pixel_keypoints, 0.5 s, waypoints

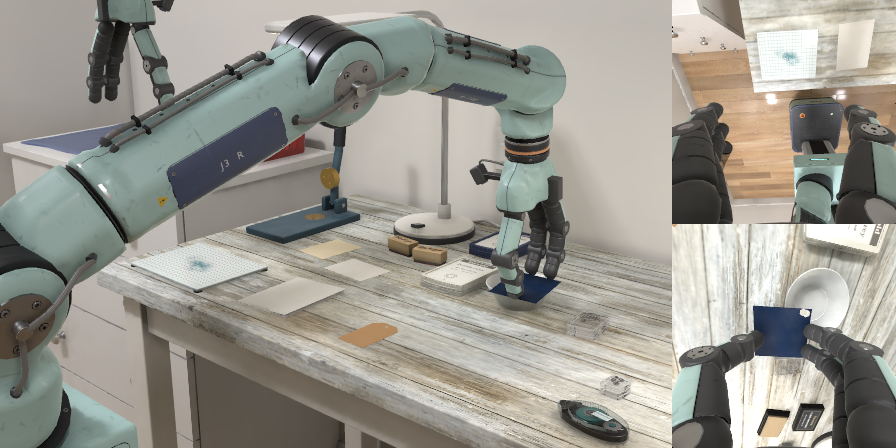R 277 70 1344, 9 91 40, 63 -36 69, 51, tips 0 -39 177, 15 35 178, -15 35 178. L -324 -206 1498, 3 96 29, 71 19 -68, 152, tips 0 92 177, 15 -91 178, -15 -91 178. Camera 538, -3 -96 -29

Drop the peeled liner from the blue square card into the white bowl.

R694454508685583511707553508t500501500i500500500m500499500 L291193500
